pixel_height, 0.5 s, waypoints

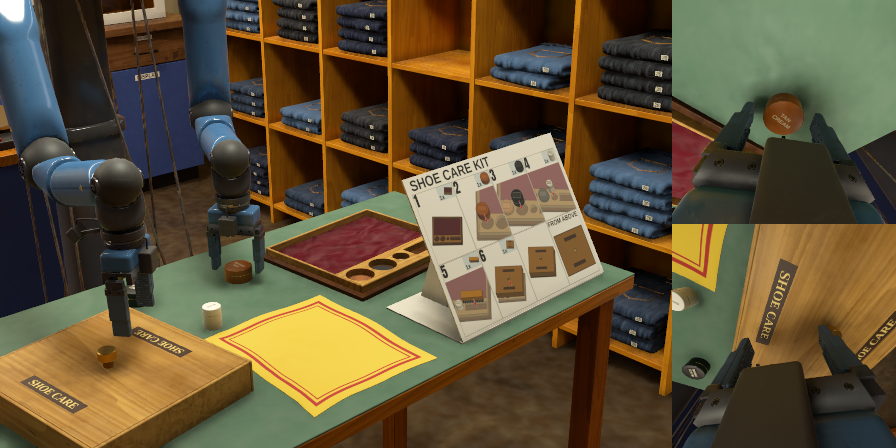R -344 654 1289, 0 100 0, -15 0 -99, 94. L -220 733 1655, 0 100 0, -97 0 26, 82. Base. Camera 767, -1 37 93, 100 3 0

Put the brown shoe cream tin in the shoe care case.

L237264030500501500460 B500500500
